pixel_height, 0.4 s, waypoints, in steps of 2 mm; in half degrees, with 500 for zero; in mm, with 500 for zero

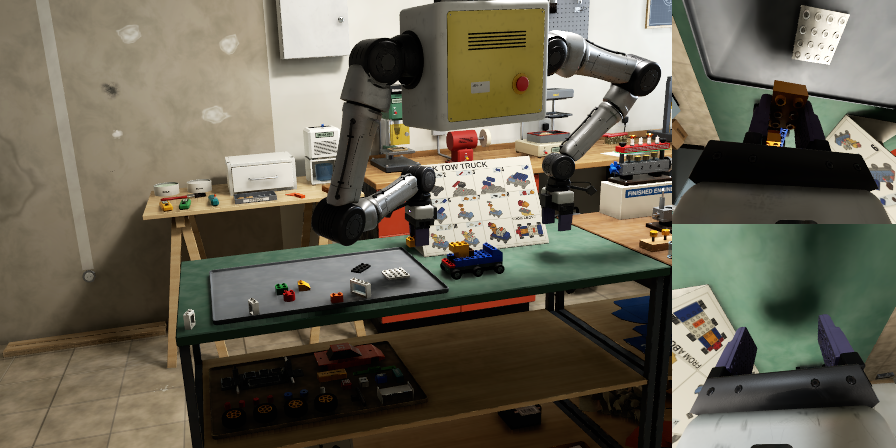R 634 514 1786, 0 100 0, 22 0 -98, 77. L 206 502 1653, 0 100 -1, -21 1 98, 31. Camera 1436, -1 26 97, 100 6 0

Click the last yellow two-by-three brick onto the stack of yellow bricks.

R555222461 L449232472501499500469
